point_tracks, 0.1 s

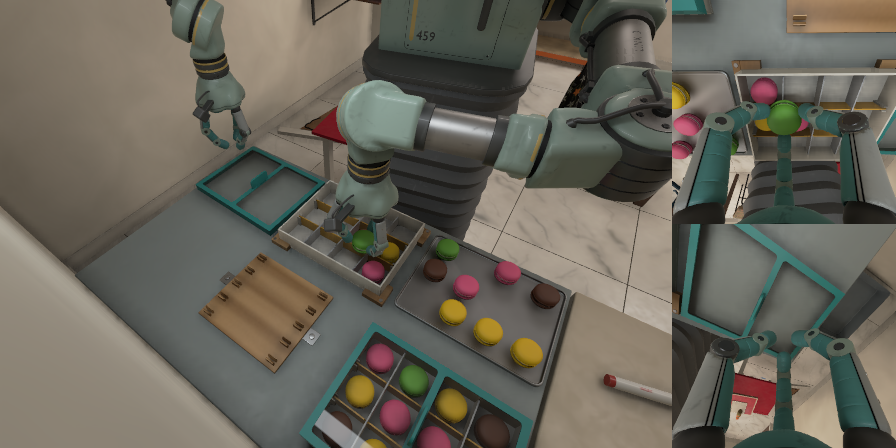R -225 -183 742, 2 66 75, -80 -44 41, 21, tips 0 -19 147, 16 9 146, -16 9 147. L 50 23 597, 2 66 75, -100 -5 8, 38, tips 0 27 147, 23 -13 147, -23 -13 147. Base. Camera 553, -2 -66 -75
0: (217.2, 86.7, 0.652)
1: (239.0, 142.6, 0.734)
2: (226.3, 136.2, 0.751)
3: (0.000, -0.019, 0.147)
4: (0.016, 0.009, 0.146)
5: (-0.016, 0.009, 0.147)
10: (366.3, 185.4, 0.507)
11: (346.9, 234.9, 0.600)
12: (379.6, 236.8, 0.595)
13: (0.000, 0.027, 0.147)
14: (0.023, -0.013, 0.147)
15: (-0.023, -0.013, 0.147)
base: (0.000, 0.000, 0.000)

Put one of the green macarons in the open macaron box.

0: (217.2, 86.9, 0.653)
1: (239.1, 142.8, 0.734)
2: (226.3, 136.4, 0.751)
4: (0.017, 0.009, 0.147)
5: (-0.017, 0.009, 0.147)
10: (348.0, 197.3, 0.529)
11: (335.6, 243.7, 0.620)
12: (359.0, 245.2, 0.617)
13: (0.000, 0.025, 0.146)
14: (0.018, -0.011, 0.145)
15: (-0.019, -0.011, 0.145)
